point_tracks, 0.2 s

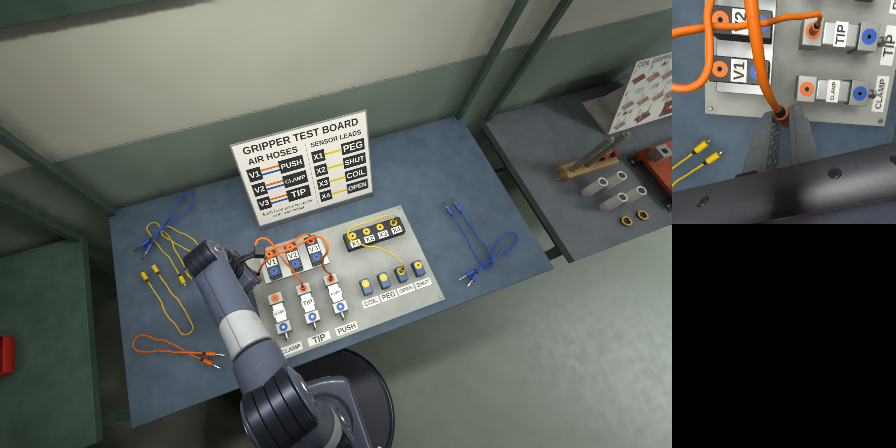R -219 144 898, 23 30 93, 65 66 -38, 13. Base. Camera 1086, 3 -39 -92
0: (231.0, 268.5, 0.787)
1: (250.8, 271.9, 0.904)
2: (257.5, 280.6, 0.892)
base: (0.000, 0.000, 0.000)

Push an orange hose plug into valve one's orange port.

0: (225.3, 260.2, 0.785)
1: (254.9, 257.3, 0.898)
2: (259.0, 262.8, 0.890)
